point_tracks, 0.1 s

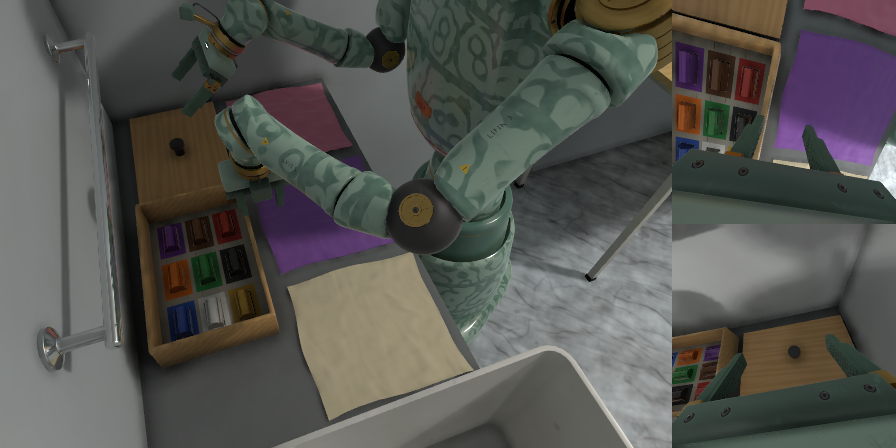R -305 -267 948, -71 60 37, -35 -76 55, 110. L -136 -37 862, -3 49 87, 95 -26 18, 54. Base. Camera 782, -1 -59 -81
0: (220.3, 46.2, 0.904)
1: (189.0, 110.4, 0.912)
2: (177.7, 71.5, 0.984)
10: (253.2, 163.6, 0.758)
11: (280.5, 197.8, 0.869)
12: (240.9, 207.9, 0.856)
base: (0.000, 0.000, 0.000)

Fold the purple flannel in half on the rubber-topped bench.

0: (220.4, 46.0, 0.904)
1: (189.1, 110.2, 0.912)
2: (177.8, 71.2, 0.983)
10: (283.1, 162.4, 0.765)
11: (309.3, 198.9, 0.874)
12: (267.7, 209.9, 0.860)
